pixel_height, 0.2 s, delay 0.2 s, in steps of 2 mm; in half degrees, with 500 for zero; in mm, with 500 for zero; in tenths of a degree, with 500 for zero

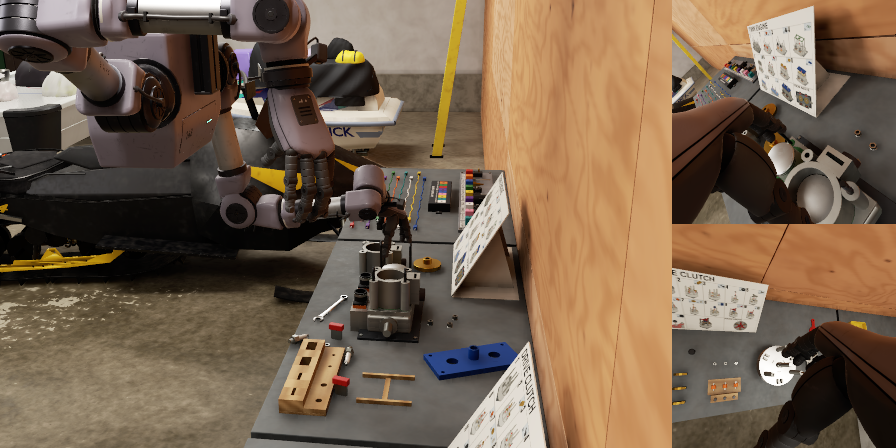R -68 301 1019, -35 89 29, 61 46 -65, 96, tips 15 -12 123, 26 105 124, 5 106 125, -16 106 122, -40 102 103. L 137 719 1853, 3 100 -1, -50 1 -86, 96, tips 15 12 123, 26 -106 124, 5 -106 125, -11 -41 65, -27 -38 59. Base. Camera 1753, -1 33 94, 100 2 0

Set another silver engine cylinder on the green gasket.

R292184726t500500500 L395244517500500500500t500500500i500500500m500500500r500500500l500500500 B500524500
